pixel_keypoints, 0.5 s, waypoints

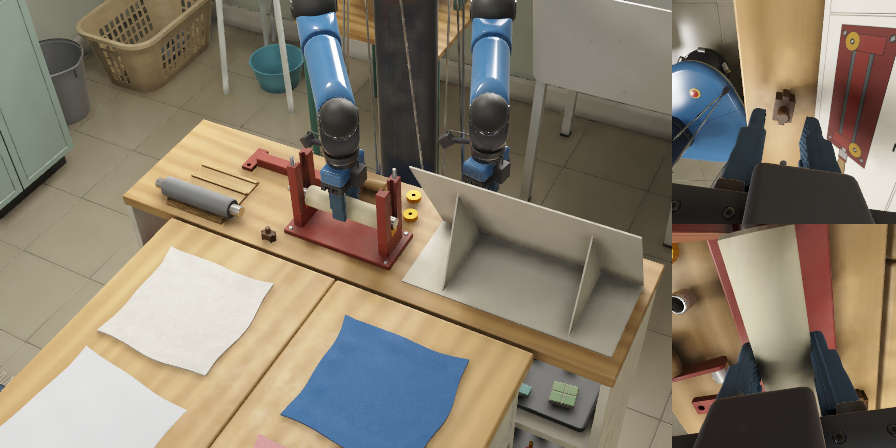R 20 -35 1875, 7 73 68, -50 62 -61, 43. L 303 -46 1889, 7 73 68, -65 56 -52, 31. Base. Camera 1342, -7 -72 -69

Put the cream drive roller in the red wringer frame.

R505404500518455503499490498 L649397500 B500500500
